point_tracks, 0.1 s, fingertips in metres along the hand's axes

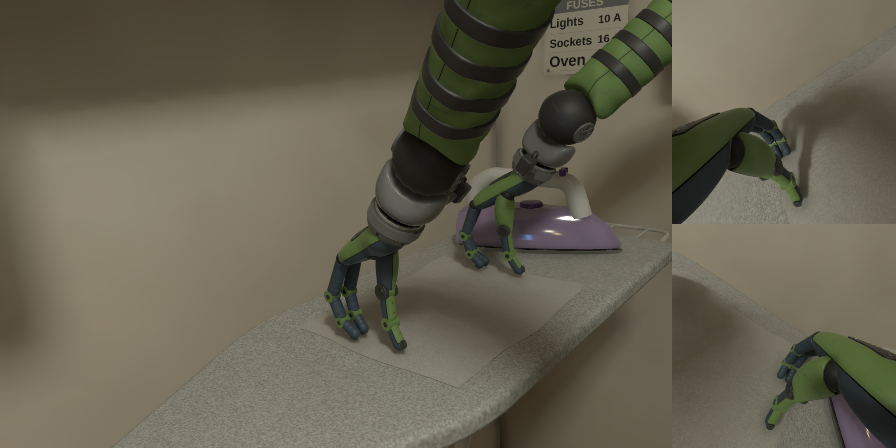R 266 61 942, 11 97 23, -72 -8 69, 50, tips 15 9 146, 23 74 143, 6 74 144. L 53 136 733, 11 96 24, 72 9 -69, 50, tips 15 -8 146, 23 -73 144, 6 -74 144. Camera 1227, -8 -96 -26
0: (495.4, 188.0, 0.914)
1: (519.1, 263.4, 0.918)
2: (479.9, 257.9, 0.966)
3 thumb: (0.015, 0.009, 0.146)
4 index: (0.023, 0.074, 0.143)
5 middle: (0.006, 0.074, 0.144)
10: (368.5, 239.5, 0.704)
11: (399.4, 337.0, 0.709)
12: (356.4, 324.6, 0.758)
13 thumb: (0.015, -0.008, 0.146)
14 index: (0.023, -0.073, 0.144)
15 middle: (0.006, -0.074, 0.144)

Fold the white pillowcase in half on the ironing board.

0: (495.9, 194.1, 0.917)
1: (519.5, 269.2, 0.921)
2: (480.4, 263.4, 0.969)
3 thumb: (0.015, 0.007, 0.146)
5 middle: (0.006, 0.074, 0.143)
10: (369.0, 247.3, 0.707)
11: (399.7, 344.4, 0.712)
12: (356.9, 331.6, 0.760)
13 thumb: (0.014, -0.007, 0.146)
14 index: (0.023, -0.074, 0.144)
